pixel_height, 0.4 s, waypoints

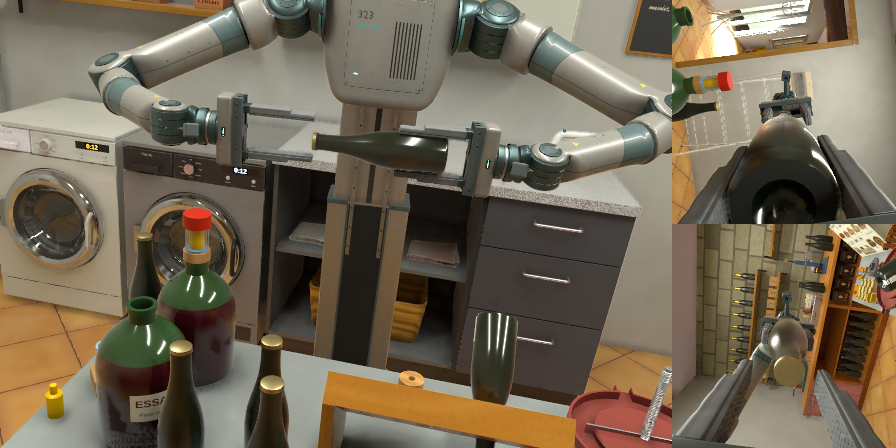R -28 269 1097, 100 -1 -8, 1 100 1, 65. L 149 274 1078, -100 0 7, 0 -100 -2, 70. Base. Camera 744, 3 37 93, 100 -9 0

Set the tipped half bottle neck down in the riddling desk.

R253165415512497556500 L411184418528459475490
